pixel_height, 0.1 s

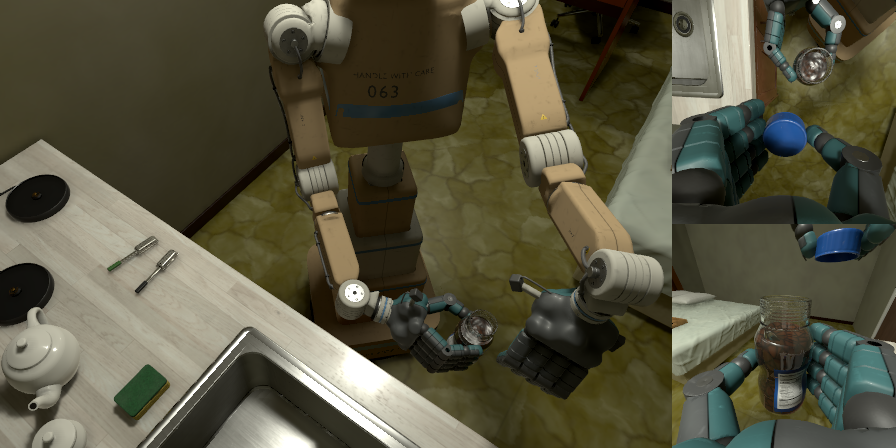R 280 992 432, 95 15 -28, -28 -2 -96, 68, tips 0 -48 180, 43 46 184, 14 46 184, -14 46 184, -43 46 184. L 355 833 330, -14 99 -2, 54 9 84, 56, tips 0 44 180, 43 -37 183, 14 -37 183, -14 -37 183, -43 -37 183. Camera 1027, -1 80 60, 100 1 0

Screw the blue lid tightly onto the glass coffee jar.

R482348029506490501485t500525495i500487498m500487498r500488498l500487498 L534353194500500500485t500475494i500512497m500513497r500512497l500511497
